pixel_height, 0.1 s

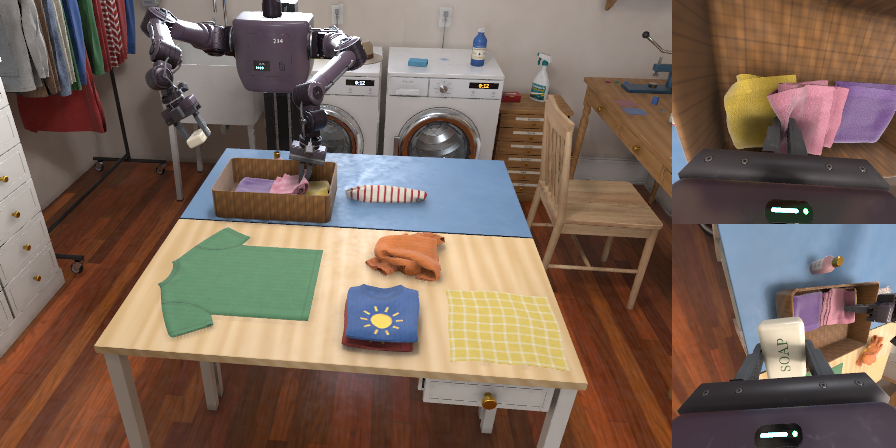R -431 675 1656, 46 88 -5, 88 -47 -8, 56. L -100 808 1622, -17 99 2, -98 -17 9, 9. Base. Camera 870, 0 51 86, 100 0 0

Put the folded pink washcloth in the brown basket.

R197136195500500500495 L304179062501500510533 B500500500
